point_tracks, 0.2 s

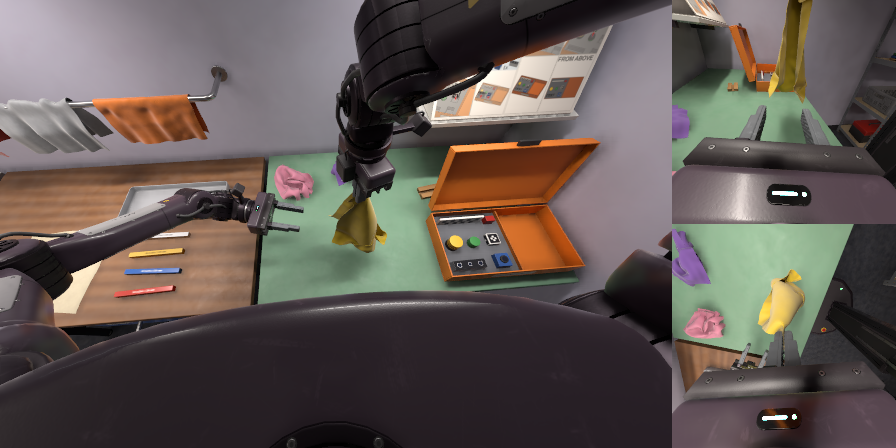R 48 -59 456, 1 47 88, 41 81 -43, 2. L -107 -14 624, 99 16 5, -12 88 -47, 50. Base. Head -6 62. Camera 709, 0 -47 -88
0: (365.1, 149.0, 0.350)
1: (356.0, 189.8, 0.460)
2: (360.9, 197.9, 0.451)
10: (253.2, 211.0, 0.618)
11: (294.0, 229.0, 0.608)
12: (298.9, 207.2, 0.641)
base: (0.000, 0.000, 0.000)
head: (-0.101, 1.079)

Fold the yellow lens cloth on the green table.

0: (366.2, 149.6, 0.351)
1: (356.0, 190.8, 0.461)
2: (361.7, 197.5, 0.453)
10: (254.3, 209.1, 0.618)
11: (294.9, 227.5, 0.607)
12: (300.0, 205.9, 0.640)
